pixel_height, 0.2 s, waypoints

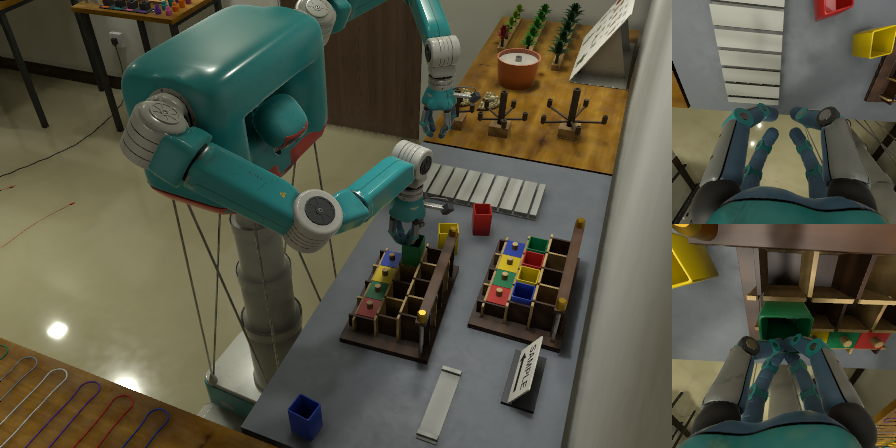R 109 920 1086, -5 100 -1, -90 -5 -44, 1, tips 0 -7 121, 7 0 122, 0 8 122, -7 0 122. L 216 818 1389, -1 100 0, 43 0 -91, 23, tips 0 18 123, 18 0 123, 0 -18 123, -18 0 123. Base. Camera 1045, -3 62 78, 100 5 0

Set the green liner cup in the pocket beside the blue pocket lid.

R404238125500500500499t500523482i463501459m500463461r537502461 L436130227500500500499t500500500i500500500m500499500r500500500 B500500500
